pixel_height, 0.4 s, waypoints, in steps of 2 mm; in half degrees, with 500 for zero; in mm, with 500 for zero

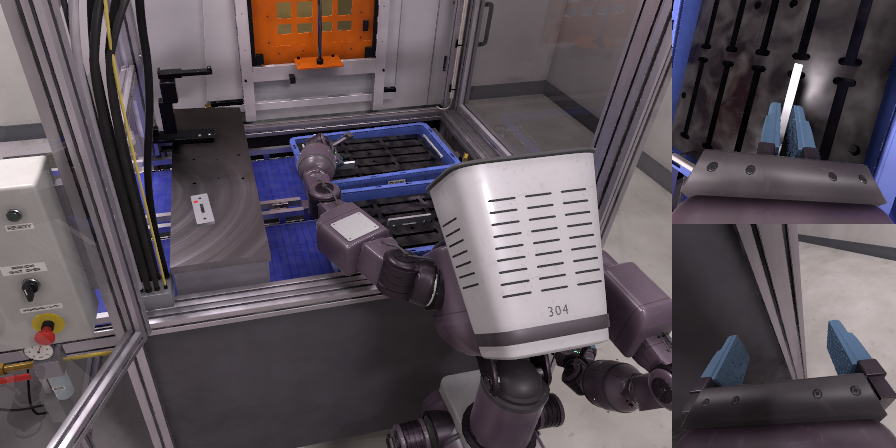R 738 1284 1105, 26 20 94, 96 0 -27, 94. L 22 1057 1778, 42 72 55, 33 44 -84, 12. Camera 1922, 1 60 80, 100 -1 0

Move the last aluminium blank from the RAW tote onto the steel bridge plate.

R570341319500500500500 L338165425499499500488
